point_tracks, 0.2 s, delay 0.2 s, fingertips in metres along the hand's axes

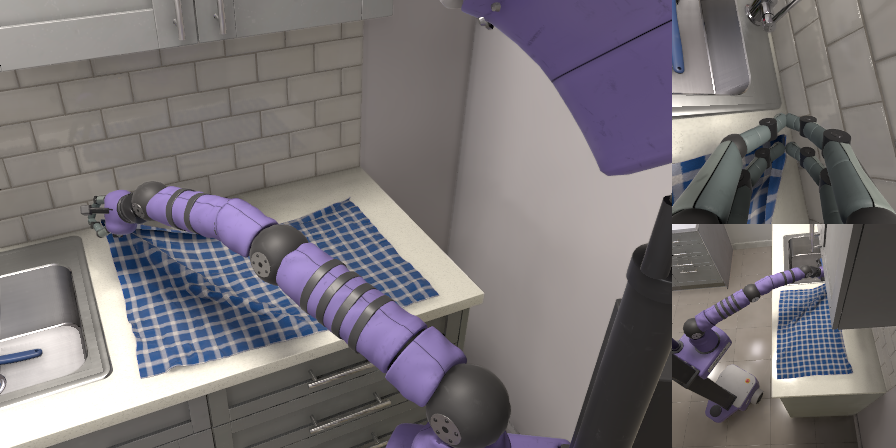R -512 -10 1442, -65 13 75, -10 -99 9, 0, tips 19 -3 147, 18 7 148, -18 9 149, -18 -7 148. Camera 1860, 0 -82 -57
0: (123.2, 210.4, 1.353)
1: (100.7, 223.1, 1.441)
2: (100.1, 214.0, 1.443)
3 thumb: (0.019, -0.003, 0.147)
4 index: (0.018, 0.007, 0.148)
5 middle: (-0.018, 0.009, 0.149)
6 ring: (-0.018, -0.007, 0.148)

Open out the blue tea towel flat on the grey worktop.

0: (125.6, 226.1, 1.389)
1: (100.5, 229.7, 1.475)
2: (100.5, 220.7, 1.475)
3 thumb: (0.019, 0.013, 0.139)
4 index: (0.018, -0.016, 0.135)
5 middle: (-0.018, -0.017, 0.135)
6 ring: (-0.018, 0.018, 0.135)
